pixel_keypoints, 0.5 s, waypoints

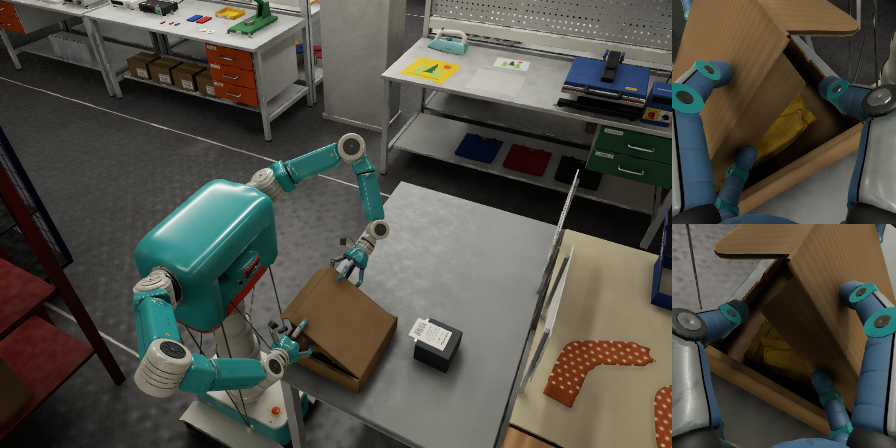R -115 336 1434, 30 -21 93, 85 50 -16, 71, tips 0 -42 123, 58 0 125, 0 42 123, -92 0 112. L 13 189 1595, -59 78 -18, -80 -56 20, 70, tips 0 42 123, 55 0 124, 0 -42 123, -96 0 108. Base. Camera 2131, -3 -75 -66

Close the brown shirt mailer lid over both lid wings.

R443695511448661512471681510t500499500i504500498m500500500r499500500 L521545506489577512514602508t500500500i490500501m500500500r500500500 B500500500
